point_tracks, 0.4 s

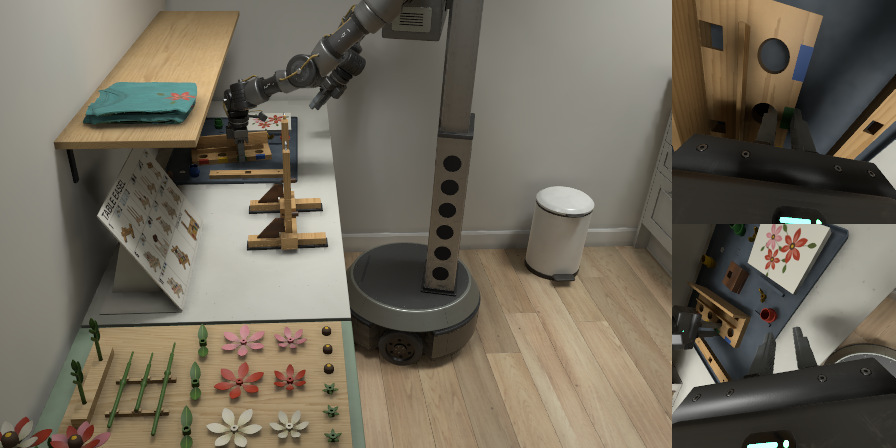R -74 -428 2341, -62 63 46, 53 -8 84, 25. L -325 -230 2228, -1 86 51, 22 50 -84, 18. Base. Camera 1734, 1 -86 -51
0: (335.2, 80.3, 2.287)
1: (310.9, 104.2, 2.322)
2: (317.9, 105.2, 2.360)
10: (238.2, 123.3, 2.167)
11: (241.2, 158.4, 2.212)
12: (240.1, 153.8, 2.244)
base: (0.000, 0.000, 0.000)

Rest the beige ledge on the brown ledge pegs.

10: (237.5, 114.2, 2.151)
11: (240.3, 149.2, 2.200)
12: (239.5, 145.9, 2.224)
